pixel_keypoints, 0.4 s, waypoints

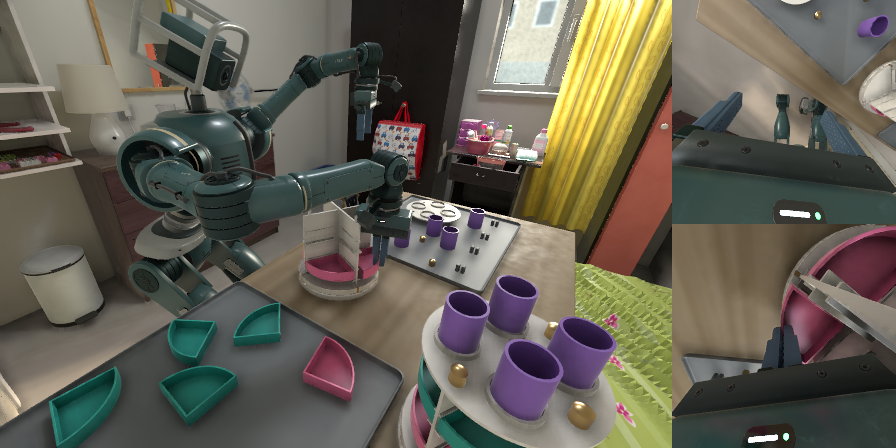R 96 79 671, -2 89 45, -95 -16 28, 3. L 87 -283 932, -2 89 46, -27 43 -86, 110. Base. Camera 1240, 2 -89 -46

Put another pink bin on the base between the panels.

R543478505542552506535550503 L529299500 B500500500
